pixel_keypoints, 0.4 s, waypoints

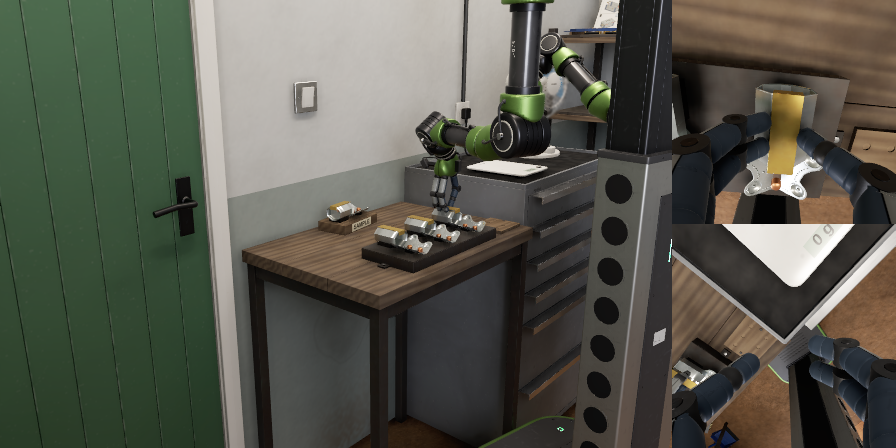R 564 -292 1940, 2 96 28, 100 -3 3, 39, tips 0 -29 145, 12 28 146, -12 28 146. L 316 -54 1847, 2 96 28, 69 -22 69, 20, tips 0 19 146, 12 -18 147, -12 -18 147. Base. Camera 558, -2 -96 -28

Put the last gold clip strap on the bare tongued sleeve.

R688293500677354500694353500t500500500i500499500m500499500 L610409500614467502604472498t500505500i500495500m500495500 B500500500
